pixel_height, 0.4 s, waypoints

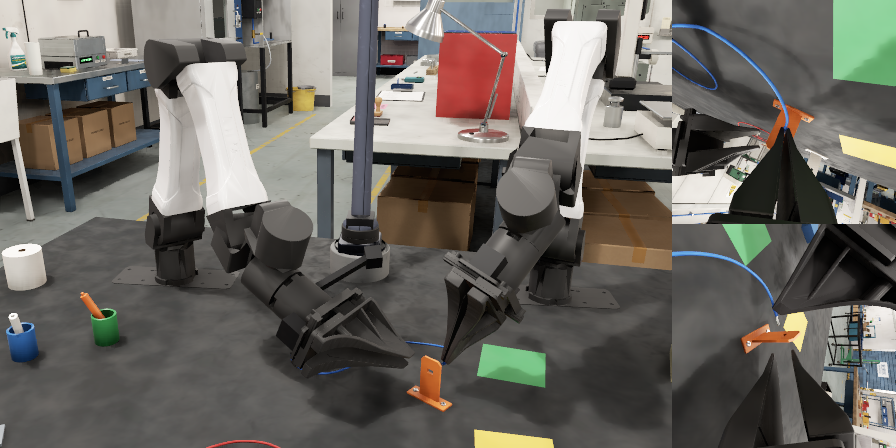R 77 381 620, 74 43 -52, 31 -90 -30, 16. L 135 387 632, -62 70 -35, 69 26 -68, 3. Camera 433, 0 34 94, 100 0 0

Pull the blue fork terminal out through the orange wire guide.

R404357049496499495500 L445354047498500502497
